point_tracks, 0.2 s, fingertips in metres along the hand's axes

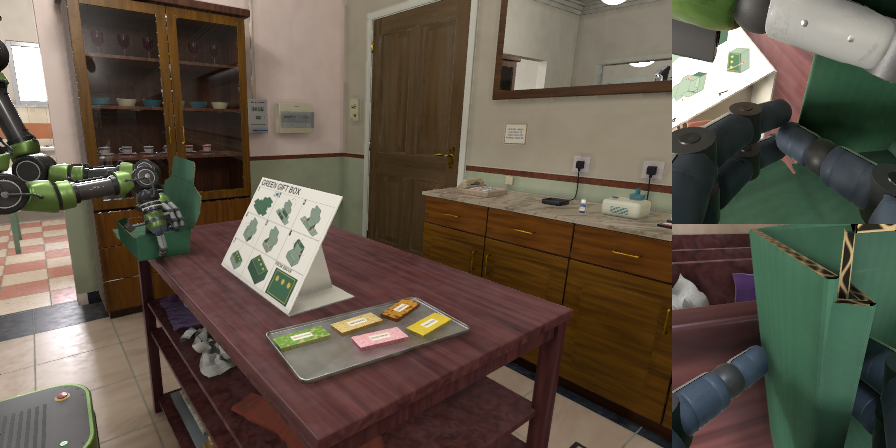R -573 86 1341, -12 83 55, -63 -49 60, 15, tips 0 -16 142, 12 17 145, -12 15 146. L -523 7 1366, 68 59 -43, -36 78 51, 0, tips 0 4 140, 12 -4 148, -12 -4 147. Base. Camera 431, 1 -97 -24
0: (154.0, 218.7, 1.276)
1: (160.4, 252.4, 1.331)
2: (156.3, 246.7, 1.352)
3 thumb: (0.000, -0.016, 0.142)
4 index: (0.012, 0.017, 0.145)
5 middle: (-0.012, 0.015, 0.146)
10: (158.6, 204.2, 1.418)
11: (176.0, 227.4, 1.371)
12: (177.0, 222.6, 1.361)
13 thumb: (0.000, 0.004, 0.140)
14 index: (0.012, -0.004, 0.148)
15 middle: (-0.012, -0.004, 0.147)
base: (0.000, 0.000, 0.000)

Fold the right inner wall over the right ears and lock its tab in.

0: (156.2, 222.0, 1.263)
1: (159.9, 251.9, 1.333)
2: (157.4, 247.9, 1.343)
3 thumb: (0.000, 0.004, 0.134)
4 index: (0.012, -0.002, 0.138)
5 middle: (-0.012, -0.006, 0.136)
10: (158.6, 204.3, 1.418)
11: (176.1, 227.4, 1.371)
12: (177.1, 222.6, 1.361)
13 thumb: (0.000, 0.005, 0.141)
14 index: (0.012, -0.003, 0.147)
15 middle: (-0.012, -0.003, 0.147)
